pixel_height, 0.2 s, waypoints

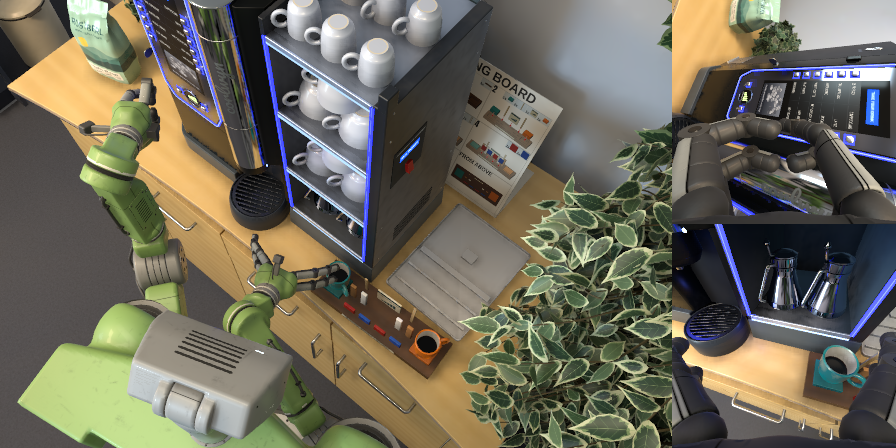R -114 1333 594, 34 47 81, 92 -1 -38, 126, tips 19 -101 127, 18 102 129, -18 102 129, -18 -101 130. L -387 975 772, 0 41 91, 9 -91 41, 0, tips 0 0 147, 18 -11 108, -18 -11 108, -18 11 108. Base. Camera 1493, -1 89 45, 100 2 0

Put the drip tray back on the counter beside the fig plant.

R296254160500500500500t500500501i500500500m500500500r500499499 L146097519500500500500t500501501i500499501m500500500r500500500 B509544500
